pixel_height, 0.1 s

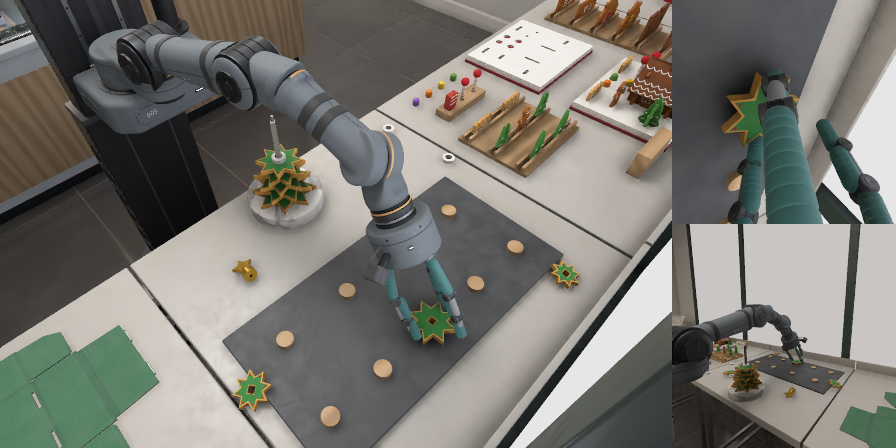R 145 680 354, 38 82 -43, 92 -29 26, 70. Base. Camera 725, -3 77 64, 100 3 0

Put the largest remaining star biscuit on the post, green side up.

R437315057500500500494 B500500500
